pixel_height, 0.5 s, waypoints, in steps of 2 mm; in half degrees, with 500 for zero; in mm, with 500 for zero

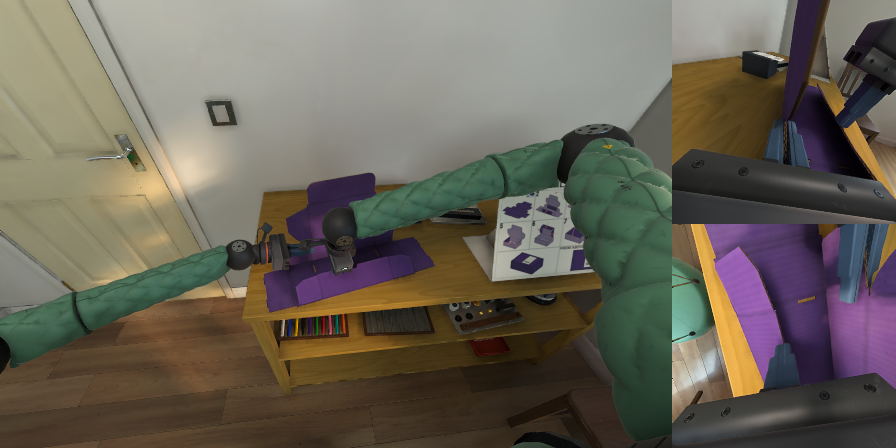R 0 599 458, -6 98 18, -29 -19 94, 0. L -83 605 541, 93 20 29, 30 0 -95, 5. Camera 1461, 0 68 74, 100 0 0

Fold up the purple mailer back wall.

R332268430500503500500 L307248427500503501497
